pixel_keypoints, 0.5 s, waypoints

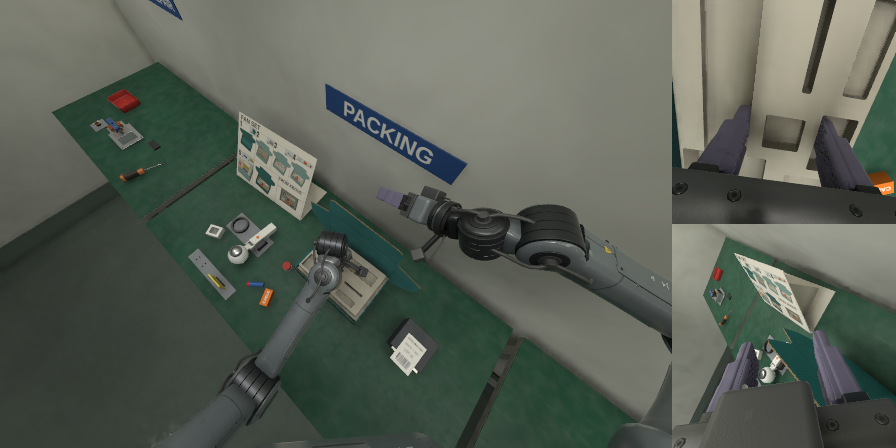R 132 -65 529, -54 -39 75, 78 11 62, 54. L 7 159 746, 8 50 86, -66 67 -33, 60. Base. Camera 898, 0 -44 -90

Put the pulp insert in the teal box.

R598485500 L497549530493580529507558524 B500500500
